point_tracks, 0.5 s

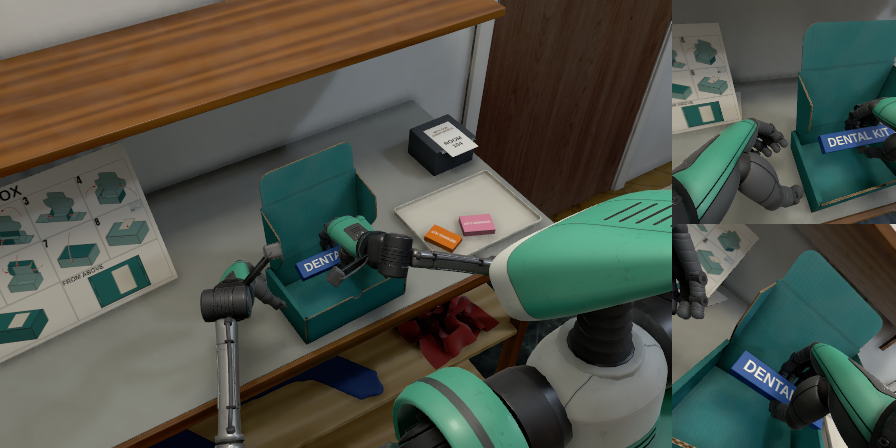R -4 60 1360, -19 45 87, -50 -81 31, 29, tips 15 23 124, 21 67 126, 4 67 125, -13 66 122, -28 63 109. L -120 122 1268, 49 36 80, 59 54 -60, 57, tips 15 -11 124, 21 -83 125, 4 -83 125, -13 -84 122, -27 -85 109. Base. Camera 1110, -1 -71 -70
0: (345.7, 226.8, 1.255)
1: (339.5, 264.8, 1.352)
2: (326.7, 243.8, 1.367)
3: (0.015, 0.023, 0.124)
4: (0.021, 0.067, 0.126)
5: (0.004, 0.067, 0.125)
6: (-0.013, 0.066, 0.122)
7: (-0.028, 0.063, 0.109)
10: (227.6, 270.1, 1.173)
11: (279.8, 303.6, 1.245)
12: (257.0, 277.9, 1.292)
13: (0.015, -0.011, 0.124)
14: (0.021, -0.083, 0.125)
15: (0.004, -0.083, 0.125)
16: (-0.013, -0.084, 0.122)
17: (-0.027, -0.085, 0.109)
base: (0.000, 0.000, 0.000)

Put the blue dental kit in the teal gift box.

0: (337.8, 250.4, 1.326)
1: (330.5, 281.7, 1.426)
2: (321.9, 267.5, 1.436)
3: (0.014, 0.033, 0.122)
4: (0.021, 0.060, 0.124)
5: (0.004, 0.065, 0.124)
6: (-0.013, 0.065, 0.121)
10: (227.9, 270.1, 1.173)
11: (280.1, 303.7, 1.245)
12: (257.3, 277.9, 1.292)
13: (0.015, -0.010, 0.124)
15: (0.004, -0.082, 0.125)
16: (-0.013, -0.083, 0.122)
17: (-0.028, -0.085, 0.109)
